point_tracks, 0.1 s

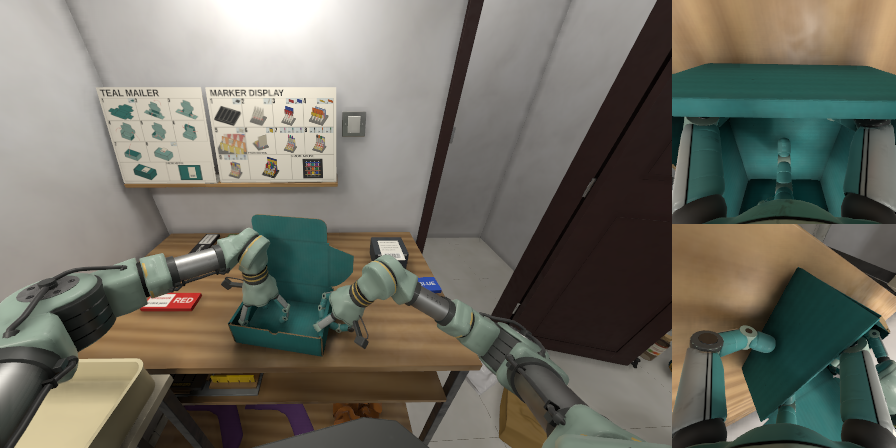R -34 266 600, -58 64 50, -80 -57 -19, 17, tips 0 -19 128, 10 12 131, -9 11 131. L -194 261 630, 2 87 50, -37 -46 81, 72, tips 0 44 146, 38 -22 147, -38 -22 146. Base. Head -12 30. Camera 561, 0 -86 -50
0: (349.8, 301.1, 0.540)
1: (327.8, 325.5, 0.603)
2: (316.7, 318.8, 0.596)
3: (0.000, -0.019, 0.128)
4: (0.010, 0.012, 0.131)
5: (-0.009, 0.011, 0.131)
10: (257.9, 284.7, 0.571)
11: (264.1, 303.5, 0.668)
12: (268.0, 329.6, 0.593)
13: (0.000, 0.044, 0.146)
14: (0.038, -0.022, 0.147)
15: (-0.038, -0.022, 0.146)
base: (0.000, 0.000, 0.000)
head: (-0.211, 0.528)

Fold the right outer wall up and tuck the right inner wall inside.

0: (348.3, 296.7, 0.533)
1: (327.7, 323.0, 0.596)
2: (314.8, 315.3, 0.589)
3: (0.000, -0.023, 0.132)
4: (0.017, 0.012, 0.132)
5: (-0.018, 0.010, 0.133)
10: (257.1, 289.6, 0.576)
11: (263.9, 305.8, 0.678)
12: (268.4, 335.4, 0.594)
13: (0.000, 0.045, 0.146)
14: (0.052, -0.032, 0.149)
